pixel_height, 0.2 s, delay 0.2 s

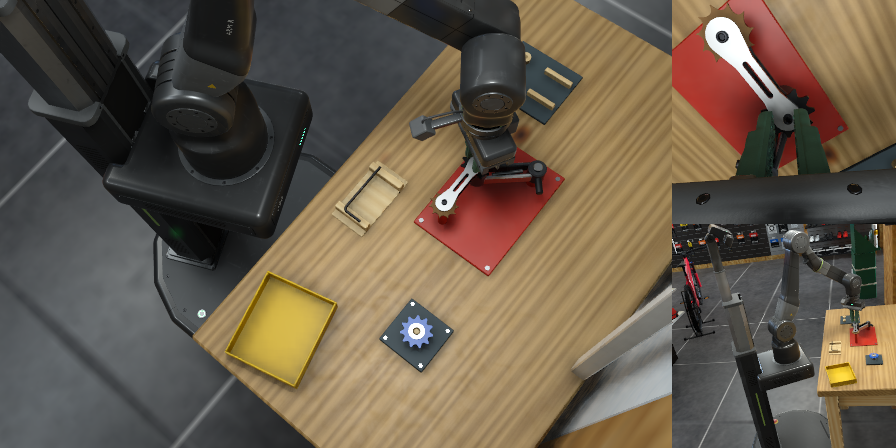R 114 1000 464, 0 100 0, -34 0 94, 15. Camera 1109, -9 94 34, 100 9 0

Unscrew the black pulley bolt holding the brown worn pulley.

R459178111500535500500
